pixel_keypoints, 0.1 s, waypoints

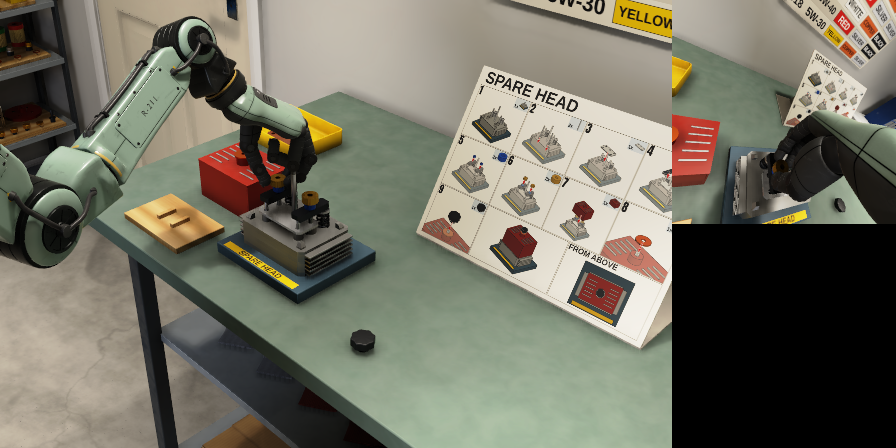R -94 -77 1343, 0 84 54, 98 -10 16, 17, tips 20 38 148, 31 74 150, 8 75 149, -14 51 69. Base. Camera 785, 0 -85 -53

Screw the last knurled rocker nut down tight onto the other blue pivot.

R436321501432424502447425497t502512497i499493498m500493498r500500500 B500500500
